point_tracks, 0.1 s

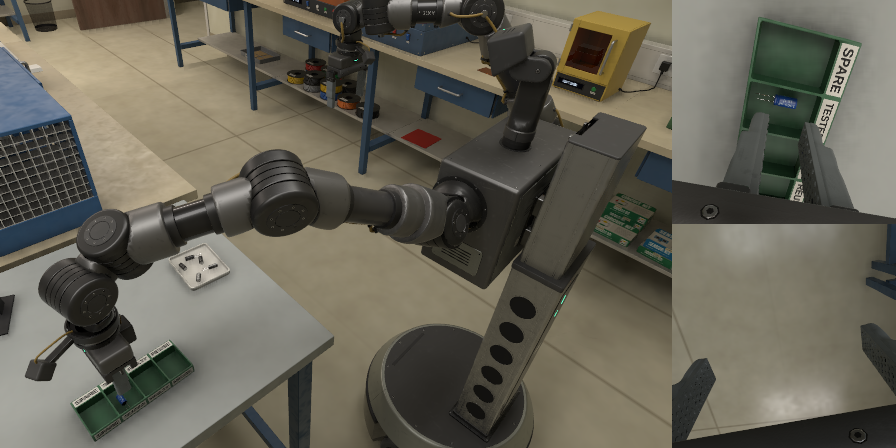R 27 -351 1257, -5 78 62, -67 43 -60, 110. L -355 253 740, -5 78 62, -73 -46 51, 24. Base. Camera 1585, 5 -78 -62
0: (347.8, 51.7, 1.182)
1: (359.9, 89.8, 1.296)
2: (328.8, 102.3, 1.218)
10: (96.2, 331.9, 0.666)
11: (109.8, 370.2, 0.752)
12: (123.1, 387.3, 0.729)
base: (0.000, 0.000, 0.000)

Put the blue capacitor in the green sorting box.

0: (347.8, 51.7, 1.182)
1: (359.9, 89.8, 1.296)
2: (328.9, 102.3, 1.218)
10: (91.2, 321.0, 0.650)
11: (105.7, 361.3, 0.736)
12: (119.1, 378.5, 0.714)
